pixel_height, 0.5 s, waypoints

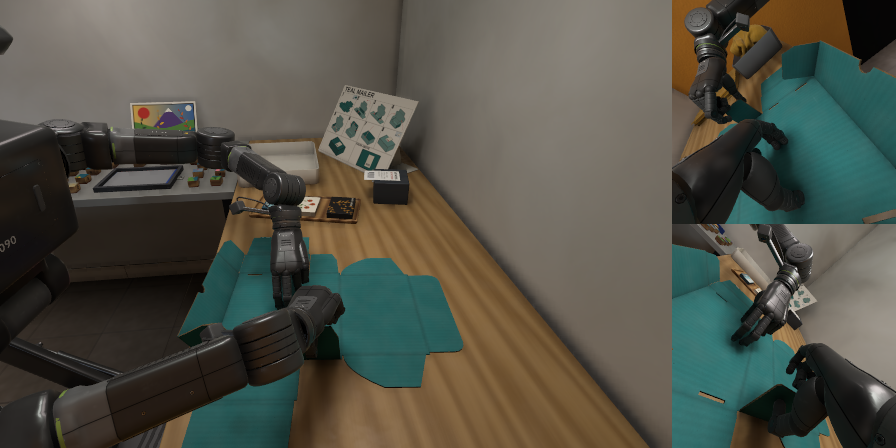R -32 482 456, 25 91 32, 15 -37 92, 25, tips 17 19 107, 17 74 108, 6 44 74, -10 40 66, -21 39 59. L -114 522 594, 1 100 -1, -11 1 99, 70, tips 15 -2 124, 24 -88 125, 6 -87 125, -10 -41 65, -21 -40 58. Base. Camera 539, 0 51 86, 100 1 0

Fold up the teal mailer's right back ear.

R321317026476505506499t500501499i500500499m500500499r500500500l499500500 L283296003500500501498t500497500i500499500m500498501r500500500l500500500 B500500500
